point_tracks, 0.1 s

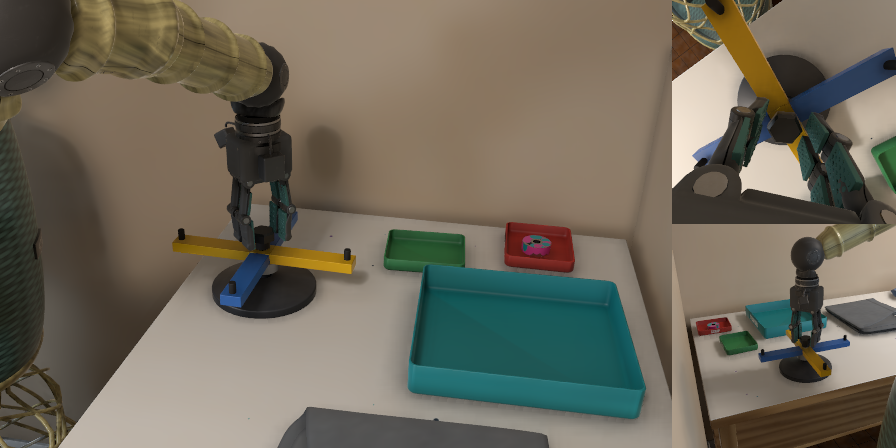R -109 6 1136, -1 90 44, 86 -22 46, 46. Base. Camera 614, 1 -90 -44
0: (258.2, 151.0, 1.082)
1: (240.8, 232.4, 1.121)
2: (281.2, 222.3, 1.151)
base: (0.000, 0.000, 0.000)

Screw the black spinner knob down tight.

0: (258.2, 151.1, 1.083)
1: (247.1, 235.8, 1.111)
2: (274.4, 219.0, 1.161)
